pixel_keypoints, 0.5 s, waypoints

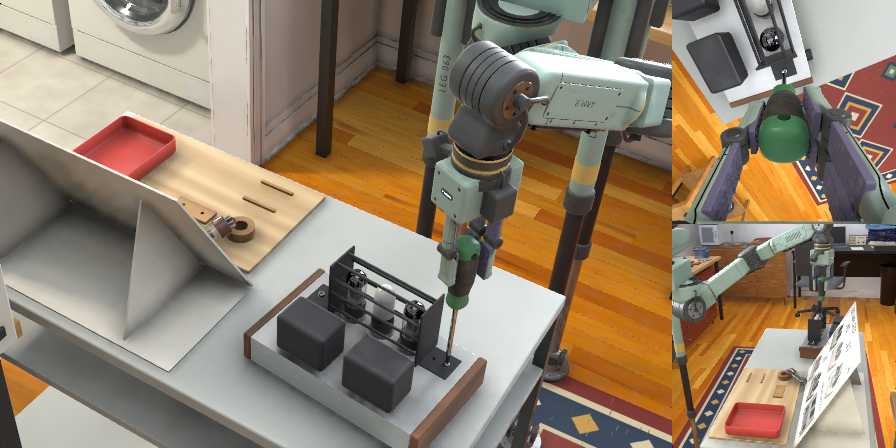R 147 46 1199, -5 76 65, 82 -34 46, 31. Base. Camera 1037, 4 -76 -65

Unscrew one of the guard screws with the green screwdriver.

R639444504610568510640559498 B500500500
